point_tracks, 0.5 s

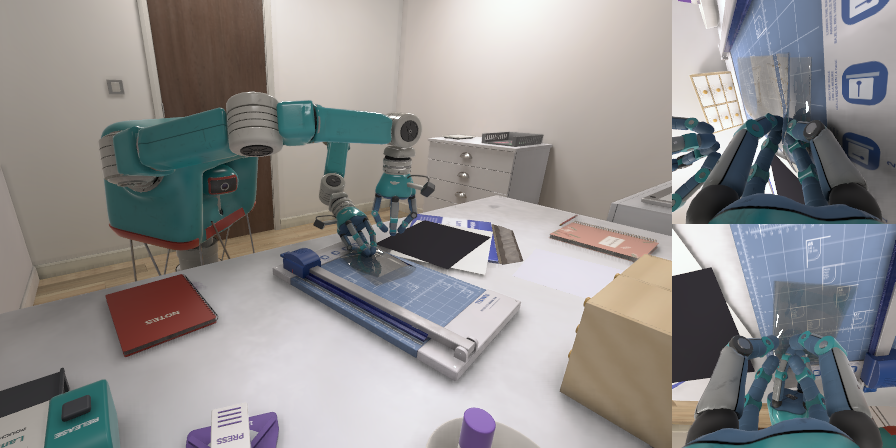R 129 8 773, -1 94 34, -99 -6 14, 20, tips 0 -16 123, 17 0 123, 0 17 123, -17 0 123. L 77 67 831, 41 75 -51, -81 56 18, 1, tips 0 6 123, 8 0 124, 0 -9 126, -5 0 124. Camera 376, 1 -94 -34
0: (395.4, 174.0, 0.732)
1: (400.8, 227.1, 0.770)
2: (383.1, 226.1, 0.775)
3: (0.000, -0.016, 0.123)
4: (0.017, 0.000, 0.123)
5: (0.000, 0.017, 0.123)
6: (-0.017, 0.000, 0.123)
10: (345.5, 214.0, 0.893)
11: (363.1, 252.9, 0.833)
12: (370.3, 248.2, 0.830)
13: (0.000, 0.006, 0.123)
14: (0.008, 0.000, 0.124)
15: (0.000, -0.009, 0.126)
16: (-0.005, 0.000, 0.124)

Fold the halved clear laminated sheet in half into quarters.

0: (397.1, 155.1, 0.718)
1: (402.5, 210.1, 0.756)
2: (384.3, 209.2, 0.762)
3: (0.000, -0.017, 0.123)
10: (345.8, 215.4, 0.894)
11: (363.4, 254.4, 0.835)
12: (370.2, 250.0, 0.831)
13: (0.000, -0.029, 0.091)
14: (-0.036, 0.000, 0.072)
15: (0.000, 0.038, 0.067)
16: (0.037, 0.000, 0.070)
